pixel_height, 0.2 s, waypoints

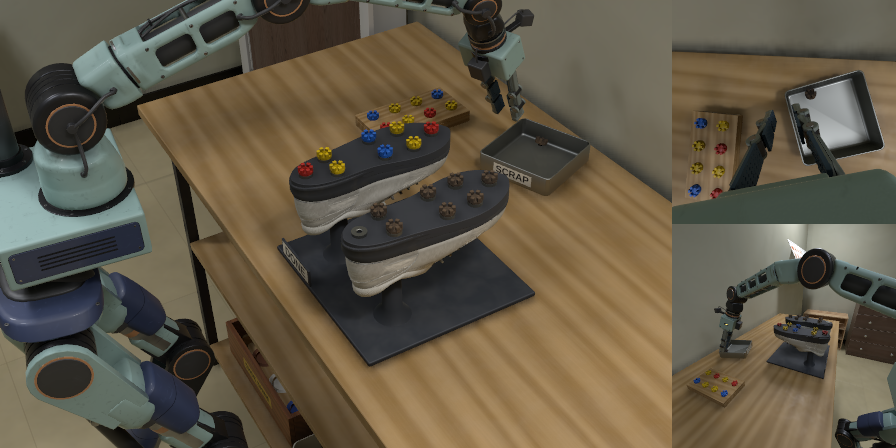R 266 958 1560, 26 92 29, 74 0 -68, 31. Base. Camera 1044, -3 62 79, 100 6 0

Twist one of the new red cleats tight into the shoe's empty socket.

R478096092489503511500 B500500500
